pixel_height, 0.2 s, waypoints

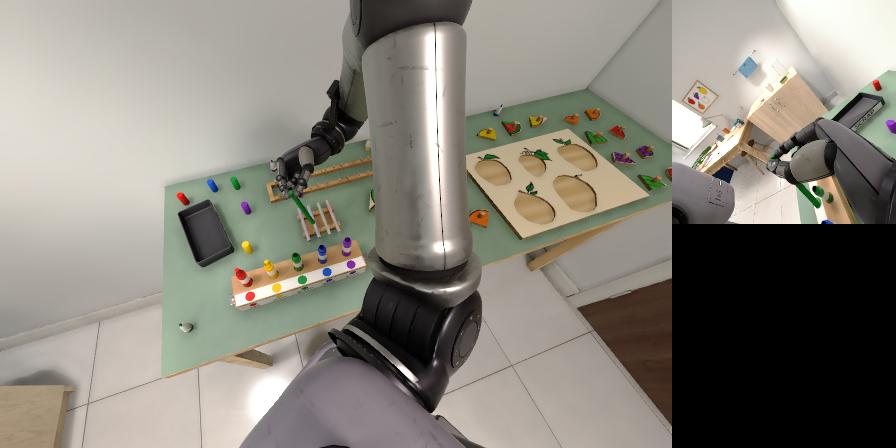R -70 327 262, 0 4 -100, -96 28 1, 0, tips 13 30 104, 14 48 106, 5 37 59, -8 35 52. Base. Head -48 58. Camera 579, 0 85 52, 100 0 0

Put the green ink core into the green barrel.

R283220225490469531500t501504499i500497499m500500500r500500500 B500500500 E500500
